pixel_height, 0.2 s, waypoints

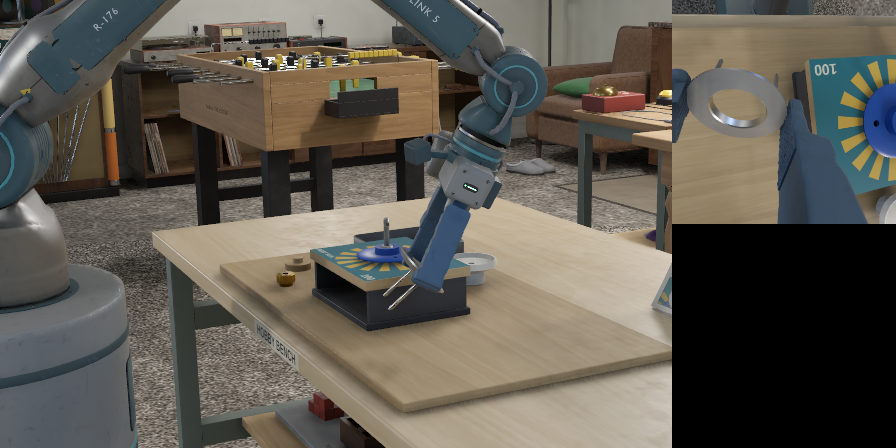R 89 353 1336, -45 89 9, -1 -10 99, 72. Camera 460, -1 22 98, 100 4 0

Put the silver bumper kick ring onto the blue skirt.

R408219153503490474490
